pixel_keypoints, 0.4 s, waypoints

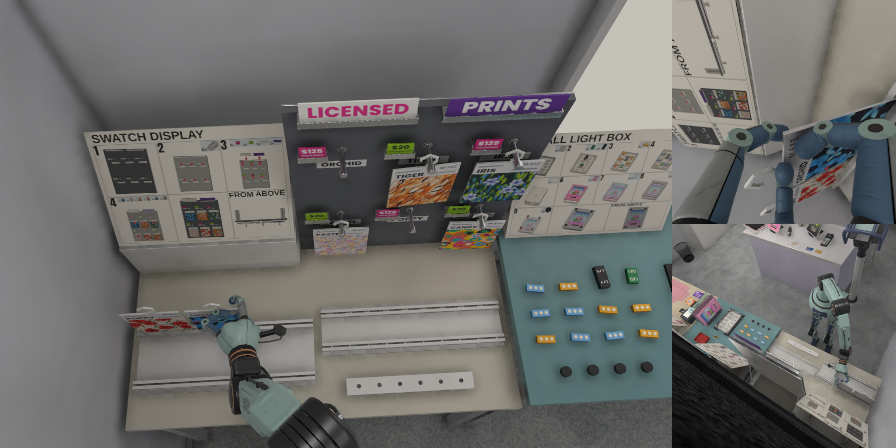R -240 179 1309, -27 -64 72, -45 75 49, 11, tips 0 -1 140, 17 10 108, -17 10 107. Base. Camera 1425, 0 -41 -91

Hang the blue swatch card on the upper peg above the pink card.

R405674500400605498393623502t500521482i500500500m500500500 B499500500
